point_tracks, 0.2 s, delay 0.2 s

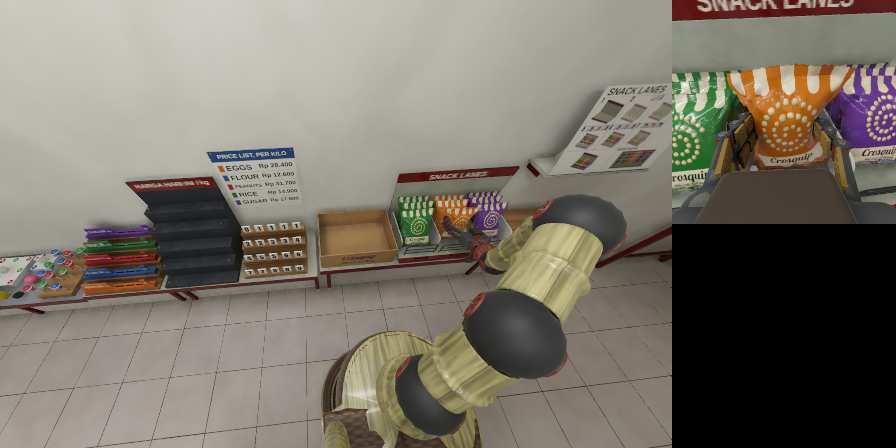R 535 -11 998, -1 -51 86, 100 -2 0, 79. Base. Head -6 53. Camera 1792, 0 -60 -80
0: (469.1, 235.7, 0.895)
1: (443.9, 220.8, 0.998)
2: (466.3, 220.4, 0.998)
base: (0.000, 0.000, 0.000)
head: (-0.099, 0.921)

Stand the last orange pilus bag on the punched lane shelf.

0: (464.7, 233.8, 0.919)
1: (435.9, 221.8, 1.028)
2: (466.5, 221.1, 1.026)
